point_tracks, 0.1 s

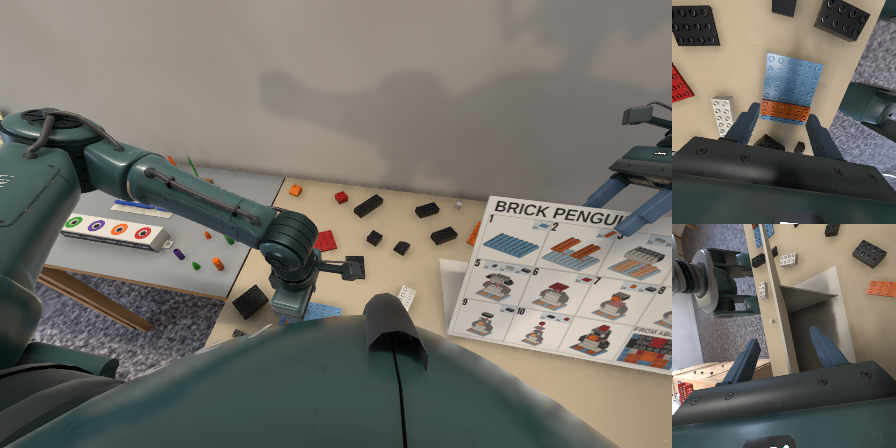R 438 -9 407, -54 76 36, 16 -34 93, 70. L -61 156 483, -1 64 76, -24 74 -63, 65. Base. Head 10 50. Camera 559, 0 -64 -76
0: (681.6, 154.3, 0.363)
1: (630.2, 227.0, 0.365)
2: (583.0, 209.4, 0.449)
10: (296.4, 273.0, 0.391)
11: (295.9, 325.5, 0.456)
12: (310.0, 283.9, 0.510)
base: (0.000, 0.000, 0.000)
head: (0.172, 0.871)

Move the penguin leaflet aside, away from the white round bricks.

0: (677.8, 157.1, 0.367)
1: (626.8, 229.1, 0.369)
2: (580.8, 211.2, 0.453)
10: (296.3, 273.0, 0.392)
11: (295.8, 325.4, 0.457)
12: (309.9, 283.9, 0.510)
